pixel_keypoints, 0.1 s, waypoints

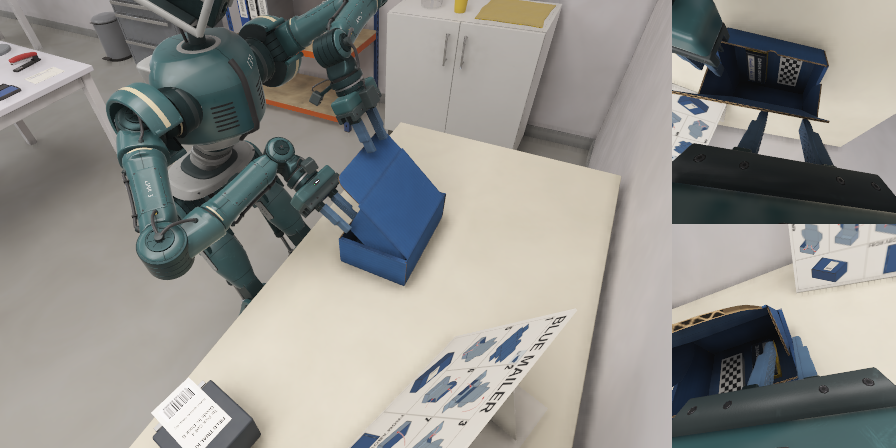R 30 -5 893, 73 68 -1, -59 63 -51, 25. L 87 -182 914, 45 78 43, 52 -63 58, 45. Base. Camera 762, -6 -70 -71

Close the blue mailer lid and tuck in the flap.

R457439467505487477491510470 L507314529537374531521399529 B500500500
